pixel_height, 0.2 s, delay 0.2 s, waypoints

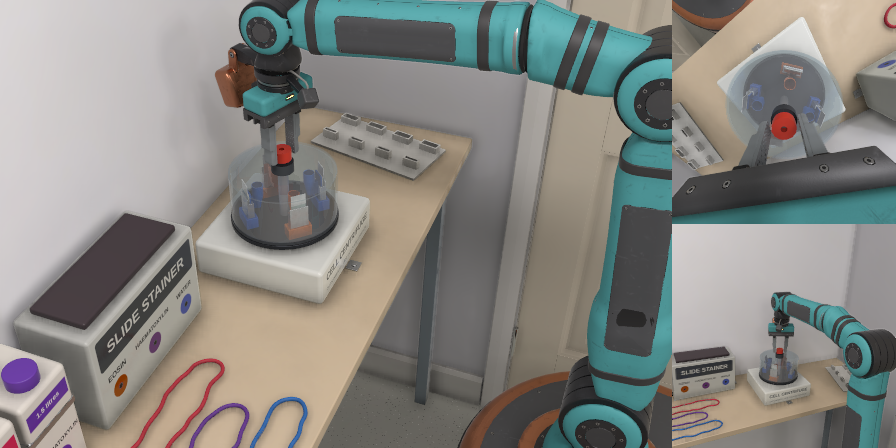R -92 738 1174, 0 100 0, -66 0 -75, 39. Camera 943, 0 60 80, 100 0 0

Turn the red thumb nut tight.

R281149205499389500500
